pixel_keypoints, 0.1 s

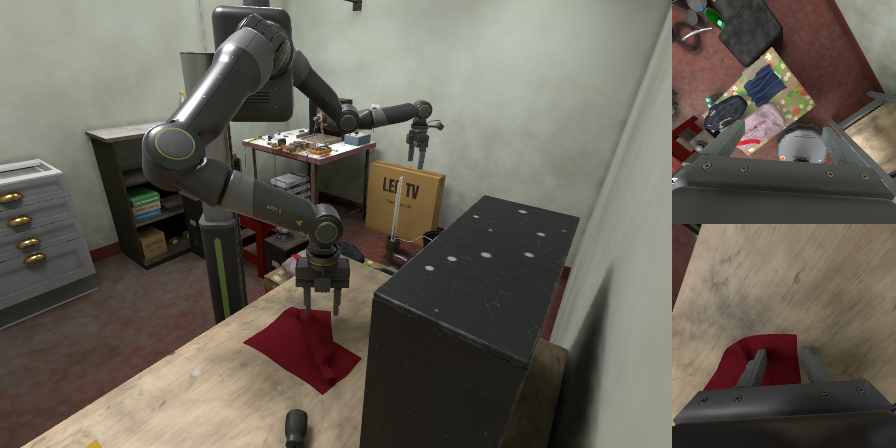R -31 188 773, -4 90 44, 100 2 3, 50. L 326 -254 1437, -3 90 44, 12 44 -89, 110. Camera 534, 3 -90 -44

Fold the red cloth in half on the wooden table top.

R486564510469631509501632509 L581363500583413500573400500
